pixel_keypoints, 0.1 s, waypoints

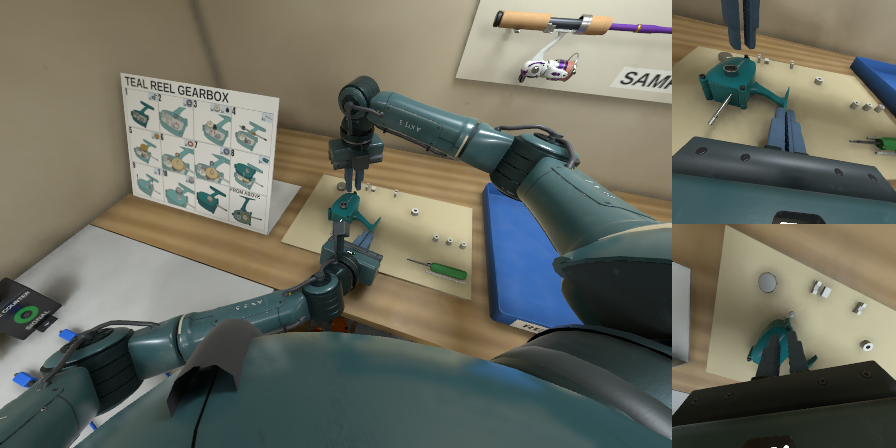R 43 -95 624, 0 65 76, 96 -20 18, 12. L 69 31 573, 43 -40 81, 89 34 -30, 2. Base. Head -20 49. Camera 479, 0 -66 -75

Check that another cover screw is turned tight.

R522379519513445513524439519 L509561501536522498524516502 B500500500 E498499
